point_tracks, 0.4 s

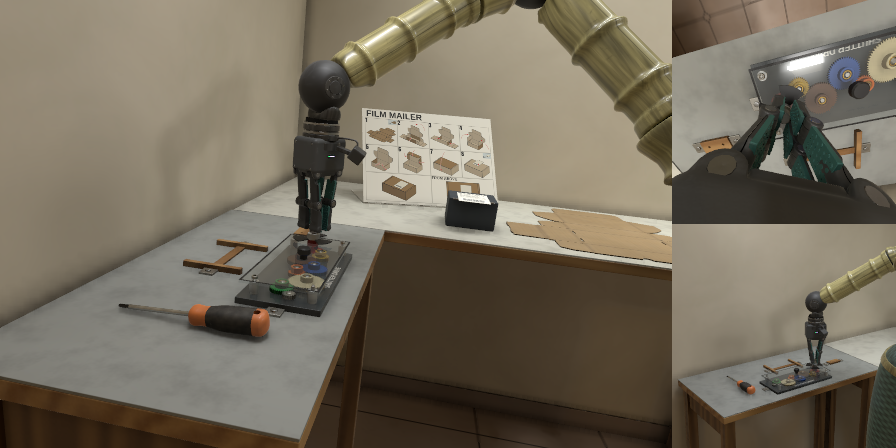R -39 -8 891, -8 96 25, -66 14 -74, 11. Base. Camera 293, 9 -96 -25
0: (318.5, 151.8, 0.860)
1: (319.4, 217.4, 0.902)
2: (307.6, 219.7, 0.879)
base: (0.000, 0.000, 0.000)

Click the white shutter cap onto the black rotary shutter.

0: (318.0, 158.8, 0.864)
1: (316.9, 224.2, 0.901)
2: (309.3, 225.8, 0.887)
